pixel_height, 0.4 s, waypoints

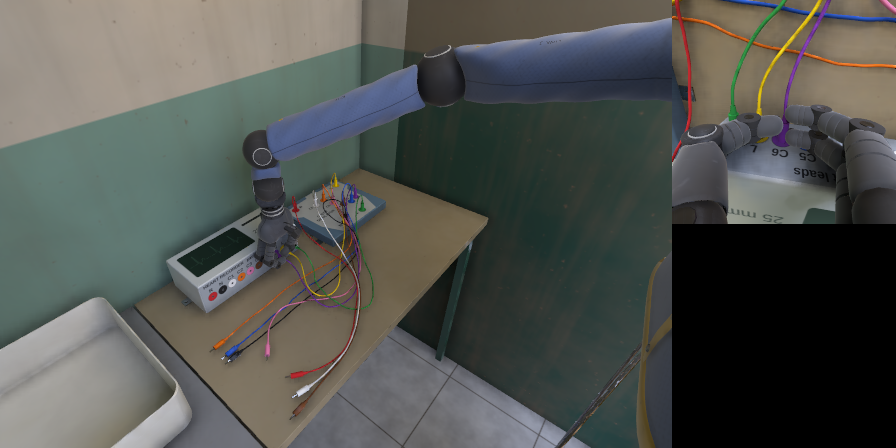R -176 733 815, 0 99 12, -61 9 -79, 2, tips 0 -13 159, 15 10 160, -15 13 161. Base. Camera 778, -1 60 80, 100 2 0

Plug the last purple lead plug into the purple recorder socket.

R280257043500500500513t500493500i500507500m500504499 B500500500
